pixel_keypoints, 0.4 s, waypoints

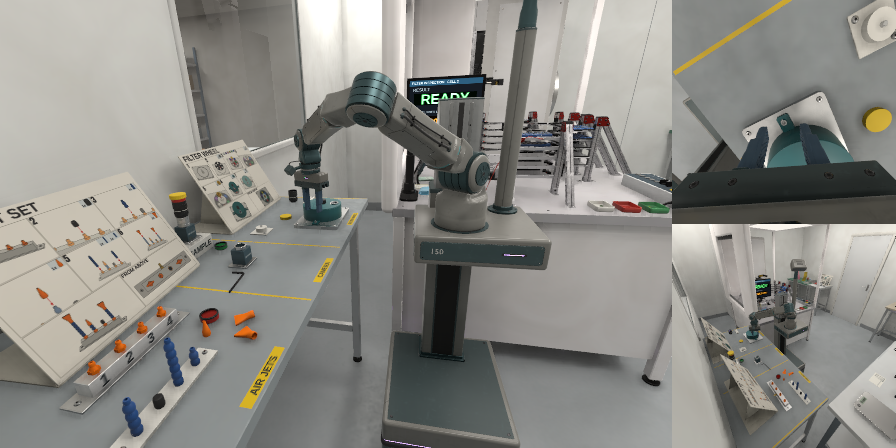R -76 -56 1131, 5 93 36, -80 -17 57, 40. Base. Camera 420, -5 -93 -35

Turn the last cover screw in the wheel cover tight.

R483392469492448470478445471 B500500500
